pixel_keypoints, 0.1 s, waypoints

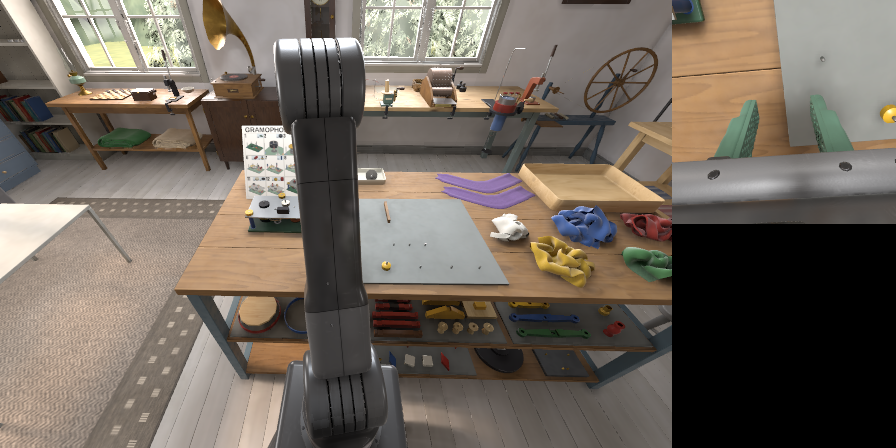R -2 -22 835, -1 75 66, 100 2 -1, 45. Base. Head 3 41. Camera 679, 0 -75 -66

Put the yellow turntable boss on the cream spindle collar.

R515448473503496476524496476 B500499500 E499500
